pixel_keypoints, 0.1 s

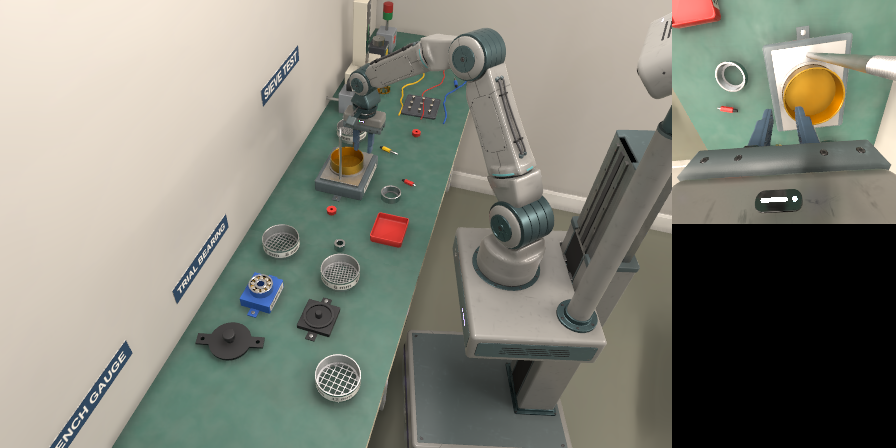R 80 -226 1611, 0 70 72, -93 -26 25, 30. Base. Camera 1927, -1 -70 -71

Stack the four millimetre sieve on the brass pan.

R532303482538359482522353483 B500500500
